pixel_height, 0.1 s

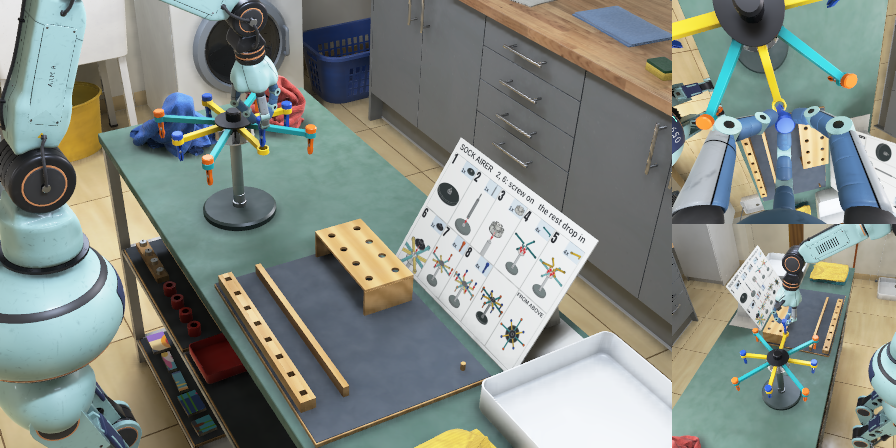R -154 853 1643, 8 98 18, 98 -4 -20, 19, tips 0 -16 147, 16 9 147, -15 9 146. Base. Camera 1158, 0 56 83, 100 0 0

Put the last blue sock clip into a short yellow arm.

R260123292500500500485t500509496i489493495m509494495 B500500500
